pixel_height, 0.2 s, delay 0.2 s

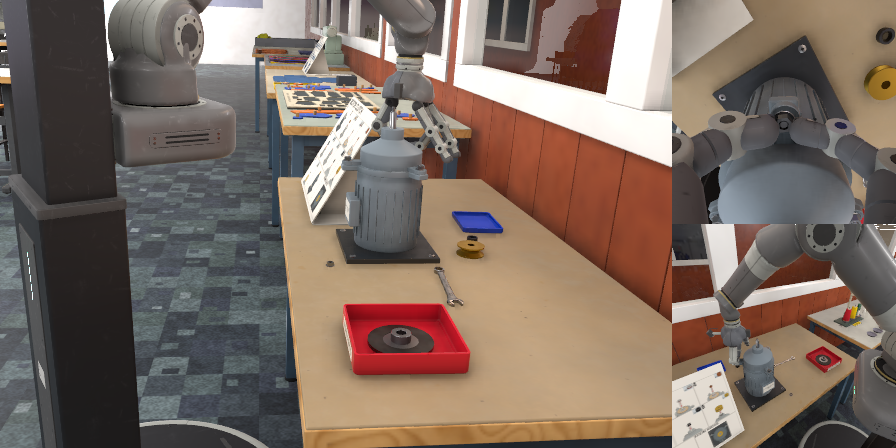R 164 281 1440, 0 100 0, 89 0 -46, 8, tips 0 -16 158, 30 111 168, 0 15 160, -30 112 168. Base. Camera 488, 1 31 95, 100 -4 0

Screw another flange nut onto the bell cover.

R403148207500445500492t500503498i500505497m500494498r500506495
